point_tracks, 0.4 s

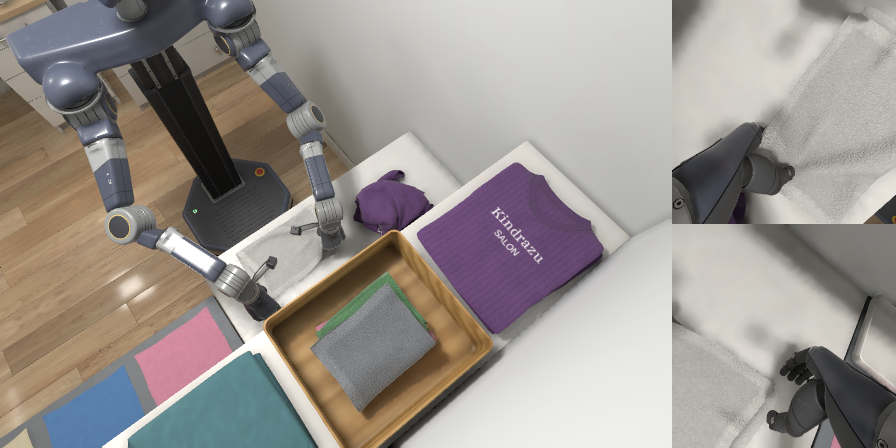R -210 216 1224, -18 -2 98, 61 78 13, 53, tips 15 13 124, 21 81 125, 4 81 125, -12 81 122, -28 83 109. L -47 26 1336, -24 -23 94, -32 -90 -30, 0, tips 17 -41 124, 22 -57 126, 4 -54 125, -12 -49 122, -28 -51 109. Base. Camera 1286, 0 -37 -93
0: (265.3, 303.8, 1.106)
1: (257.3, 285.7, 1.220)
2: (272.7, 304.4, 1.229)
3: (0.015, 0.013, 0.124)
4: (0.021, 0.081, 0.125)
5: (0.004, 0.081, 0.125)
6: (-0.012, 0.081, 0.122)
7: (-0.028, 0.083, 0.109)
10: (329.1, 240.9, 1.222)
11: (319.6, 228.2, 1.333)
12: (321.6, 233.7, 1.339)
13: (0.017, -0.041, 0.124)
14: (0.022, -0.057, 0.126)
15: (0.004, -0.054, 0.125)
16: (-0.012, -0.049, 0.122)
17: (-0.028, -0.051, 0.109)
base: (0.000, 0.000, 0.000)

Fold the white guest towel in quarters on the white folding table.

0: (262.9, 301.1, 1.090)
1: (256.4, 287.3, 1.206)
2: (270.4, 304.2, 1.210)
3: (0.015, 0.014, 0.124)
4: (0.021, 0.079, 0.126)
5: (0.005, 0.080, 0.125)
6: (-0.012, 0.080, 0.122)
7: (-0.028, 0.082, 0.109)
10: (329.1, 240.8, 1.223)
11: (319.6, 228.2, 1.333)
12: (321.7, 233.6, 1.339)
13: (0.017, -0.059, 0.116)
14: (0.021, -0.043, 0.120)
15: (0.005, -0.050, 0.123)
